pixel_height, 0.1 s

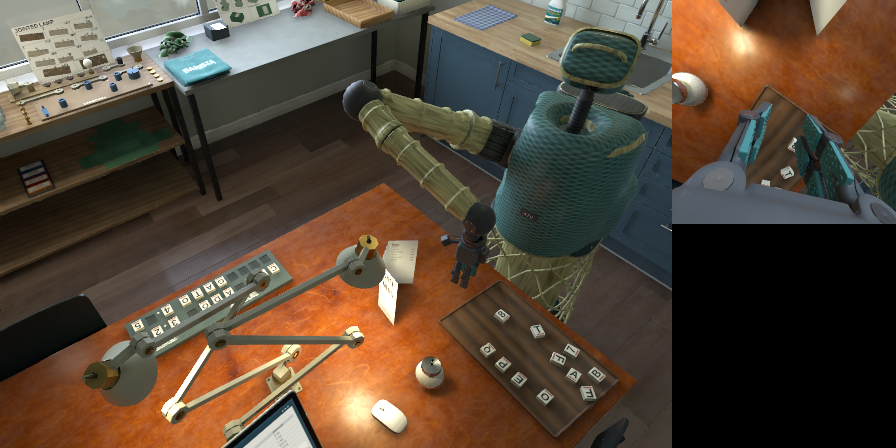R 344 1094 873, 0 100 0, 60 0 80, 43. Base. Camera 1301, -2 71 71, 100 3 0

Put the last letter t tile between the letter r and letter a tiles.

R481283182500484499500 B500500500
